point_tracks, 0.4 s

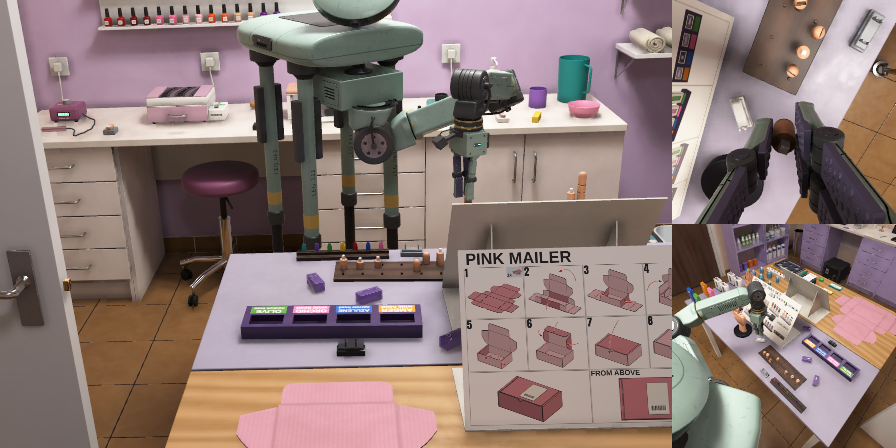R 300 -76 1826, 3 93 38, -35 -34 87, 16. Base. Camera 830, -4 -92 -38
0: (466.9, 139.3, 1.781)
1: (469.3, 192.2, 1.810)
2: (461.4, 187.4, 1.841)
base: (0.000, 0.000, 0.000)

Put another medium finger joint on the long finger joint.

0: (509.6, 122.8, 1.755)
1: (509.6, 175.6, 1.791)
2: (504.9, 173.0, 1.809)
